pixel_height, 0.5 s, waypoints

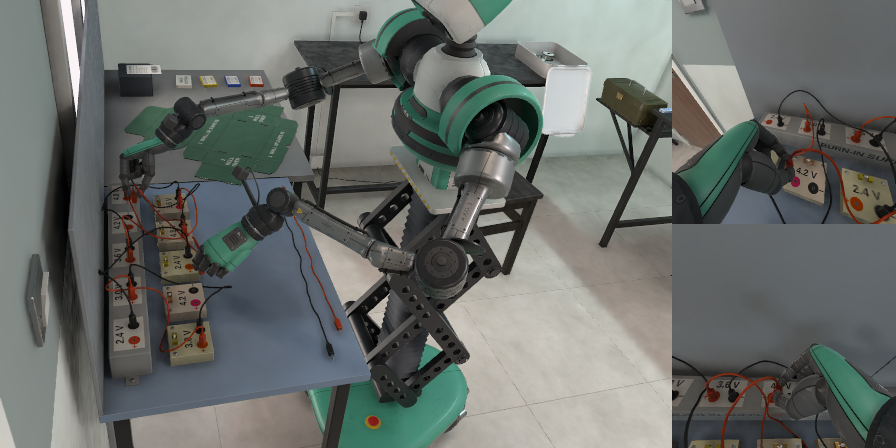R -370 820 1194, -3 87 -49, -100 -2 3, 1, tips 15 35 124, 16 57 125, 7 45 62, -10 42 56, -22 42 51. L -175 833 975, -42 86 28, 59 3 81, 1, tips 15 -35 124, 17 -57 126, 7 -45 63, -10 -43 56, -22 -42 51. Base. Camera 972, 7 58 81, 99 -12 0

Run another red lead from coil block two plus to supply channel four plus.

R127209109486503499499t501511497i502488496m500500500r500500500l500500500 L196287072511495510499t501490497i501510497m500500500r500500501l500500500 B500500500
